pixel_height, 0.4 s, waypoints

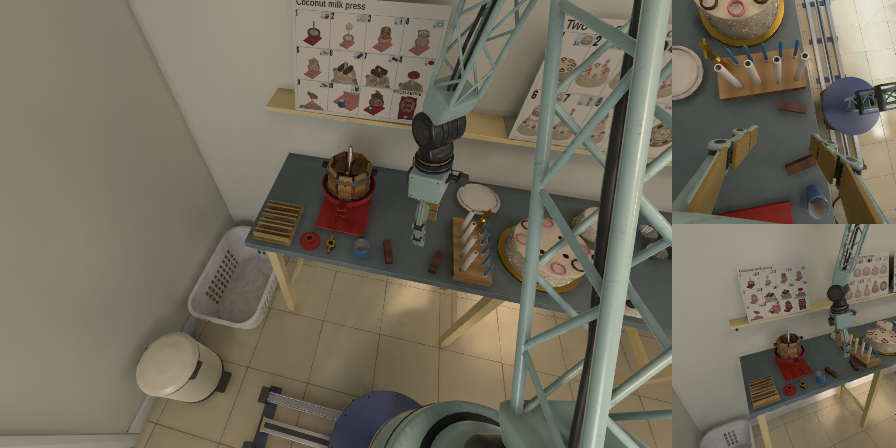R 274 706 508, 15 98 -9, -50 0 -87, 100. Base. Camera 844, 0 81 59, 100 0 0

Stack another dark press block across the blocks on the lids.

R436251064497502493500 B500500500
